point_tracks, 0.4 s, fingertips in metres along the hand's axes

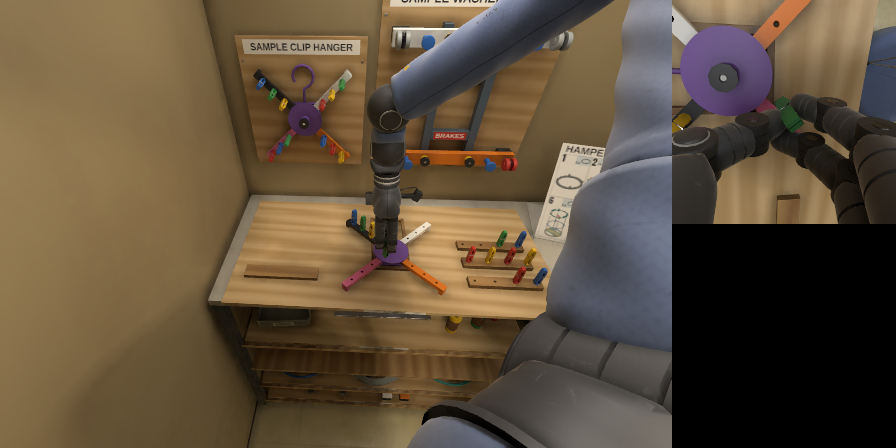R 130 50 835, 6 82 57, -9 57 -81, 0, tips 0 -9 175, 15 14 179, -15 -1 173. Base. Head -32 41. Camera 1545, -1 -74 -67
0: (385.0, 203.2, 0.767)
1: (383.7, 239.4, 0.843)
2: (384.0, 244.1, 0.827)
3 thumb: (0.000, -0.009, 0.175)
4 index: (0.015, 0.014, 0.179)
5 middle: (-0.015, -0.001, 0.173)
base: (0.000, 0.000, 0.000)
head: (-0.562, 0.720)

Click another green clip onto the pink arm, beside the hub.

0: (368.8, 202.1, 0.776)
1: (368.8, 238.5, 0.851)
2: (369.6, 243.0, 0.834)
3 thumb: (0.000, 0.017, 0.160)
4 index: (0.015, -0.019, 0.163)
5 middle: (-0.015, -0.014, 0.166)
